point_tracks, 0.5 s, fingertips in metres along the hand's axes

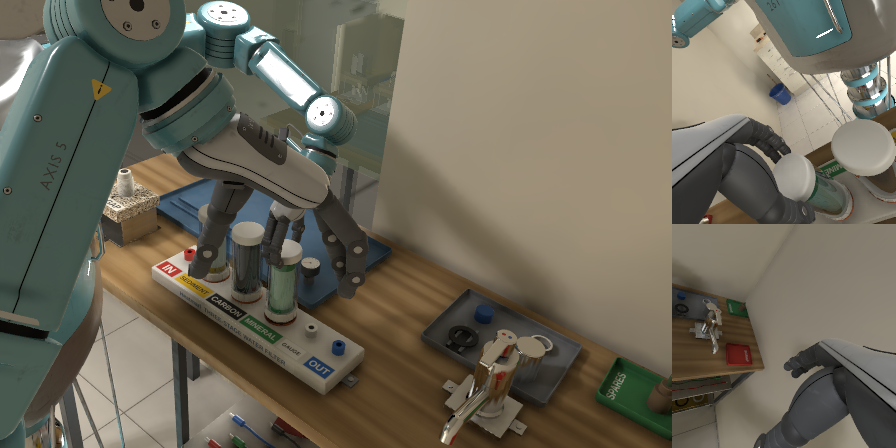R -51 37 503, -10 84 53, 99 7 8, 96, tips 15 -12 123, 21 106 124, 4 106 125. L -83 40 1035, -10 84 54, 40 -46 79, 61, tips 15 -9 125, 24 -84 125, 7 -84 125. Base. Camera 771, 10 -84 -53
0: (280.3, 132.6, 0.439)
1: (199.5, 264.3, 0.498)
2: (343.8, 273.8, 0.507)
3 thumb: (0.015, -0.012, 0.123)
4 index: (0.021, 0.106, 0.124)
5 middle: (0.004, 0.106, 0.125)
10: (289.6, 183.9, 0.970)
11: (295.8, 235.3, 1.066)
12: (273.2, 259.2, 1.003)
13 thumb: (0.015, -0.009, 0.125)
14 index: (0.024, -0.084, 0.125)
15 middle: (0.007, -0.084, 0.125)
base: (0.000, 0.000, 0.000)

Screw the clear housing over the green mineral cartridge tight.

0: (279.7, 132.4, 0.439)
1: (199.0, 264.2, 0.498)
2: (343.3, 273.7, 0.507)
10: (288.8, 183.4, 0.970)
11: (276.7, 233.7, 1.065)
12: (292.5, 260.6, 1.003)
13 thumb: (0.015, -0.008, 0.125)
14 index: (0.023, -0.084, 0.125)
